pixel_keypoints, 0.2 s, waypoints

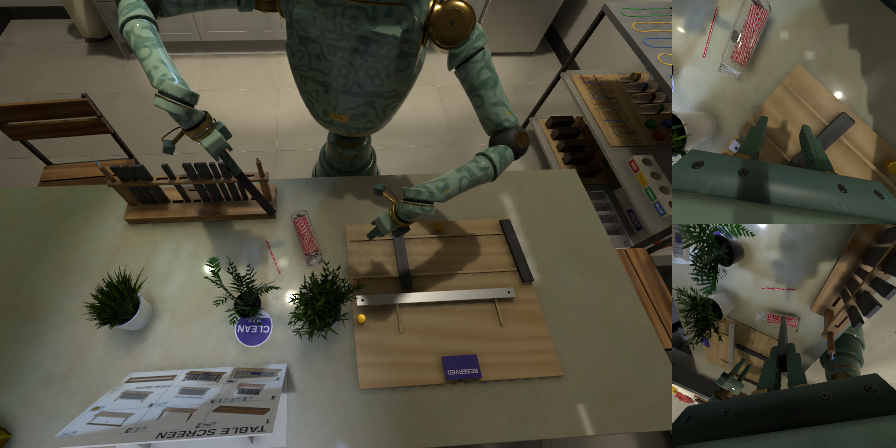R -255 -140 853, 35 56 76, -57 -51 64, 9. L 121 24 970, -34 37 87, 80 -36 47, 45. Base. Camera 1013, 2 -48 -88

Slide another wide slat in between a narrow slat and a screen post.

R344345473374406488372399480 L569496523565520515546526530 B500500500
